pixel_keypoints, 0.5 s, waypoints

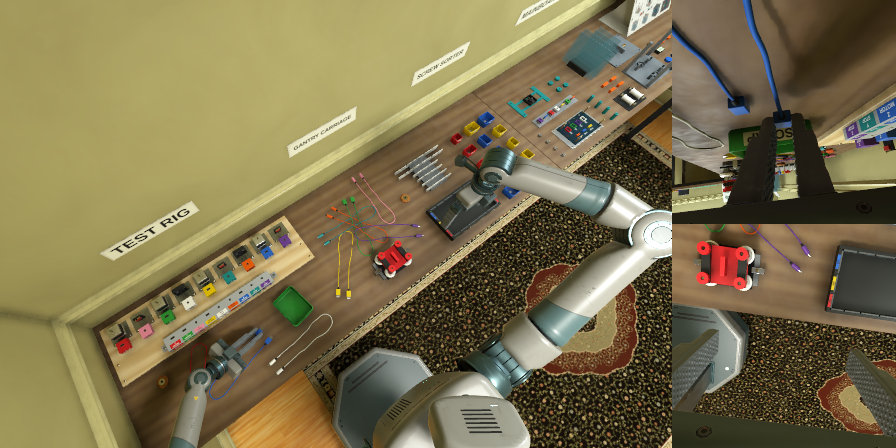R 389 -35 1053, 0 40 92, 81 -53 23, 128. L -293 406 1253, 52 -34 79, -76 -60 24, 16. Base. Camera 1353, 0 -40 -92

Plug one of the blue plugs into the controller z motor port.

R638454500 L393675441412642454415649463 B500500500
